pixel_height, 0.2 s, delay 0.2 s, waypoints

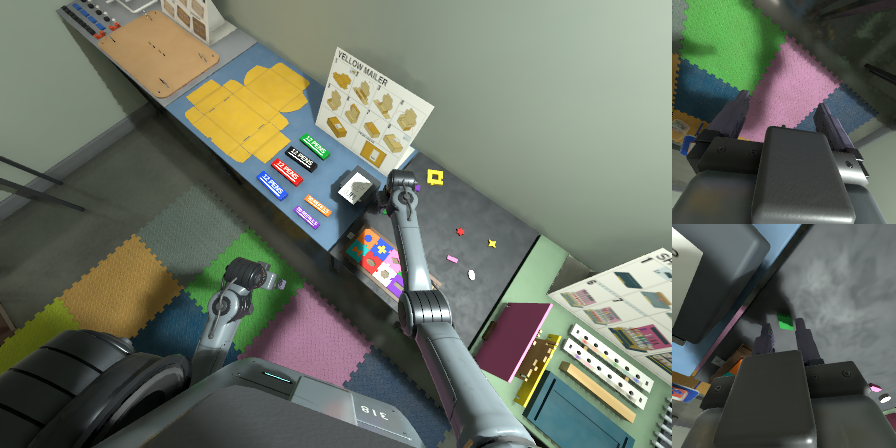R 190 797 327, 0 100 0, 98 0 21, 33. L -228 776 58, 0 100 0, 96 0 -29, 94. Base. Camera 834, 0 95 31, 100 0 0

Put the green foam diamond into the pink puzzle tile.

R385209027500500500500 L267279059 B500500500
